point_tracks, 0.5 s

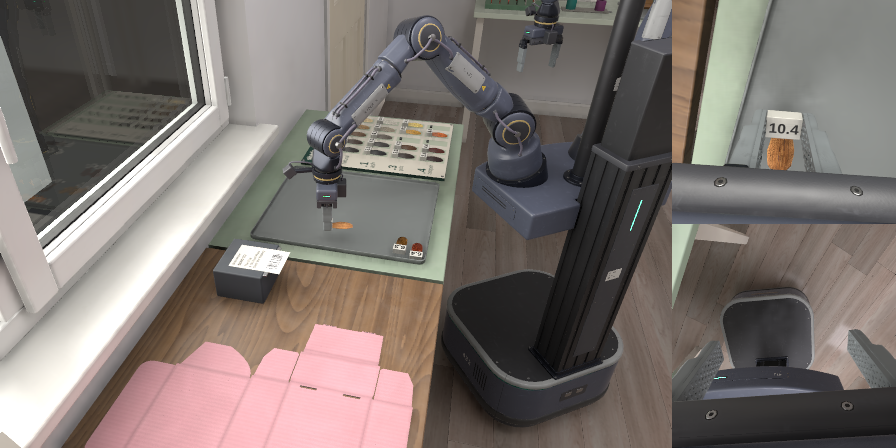R 628 -498 1702, 1 82 57, 94 -21 28, 110. L -21 -7 1325, 0 82 57, 0 -57 82, 29. Base. Camera 815, 0 -82 -58
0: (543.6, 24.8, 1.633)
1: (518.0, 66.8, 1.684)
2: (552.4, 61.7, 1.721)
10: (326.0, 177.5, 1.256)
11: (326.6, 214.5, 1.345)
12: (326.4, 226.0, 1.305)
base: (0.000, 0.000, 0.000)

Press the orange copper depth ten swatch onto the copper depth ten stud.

0: (543.7, 24.8, 1.634)
1: (518.0, 66.7, 1.684)
2: (552.5, 61.7, 1.721)
10: (350.2, 151.7, 1.337)
11: (349.8, 189.1, 1.422)
12: (349.6, 197.2, 1.390)
